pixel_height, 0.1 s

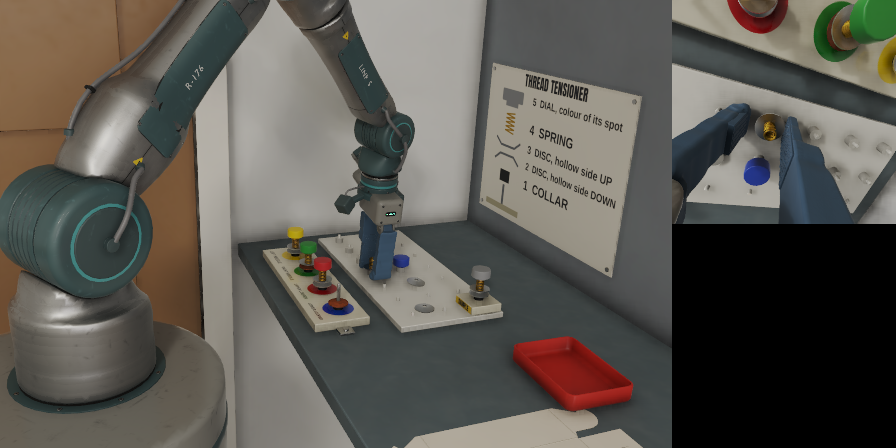R 73 489 1184, -5 99 12, -34 -13 93, 39. Base. Camera 517, 1 33 94, 100 -2 0

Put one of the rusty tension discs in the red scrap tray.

R368260029 B500500500
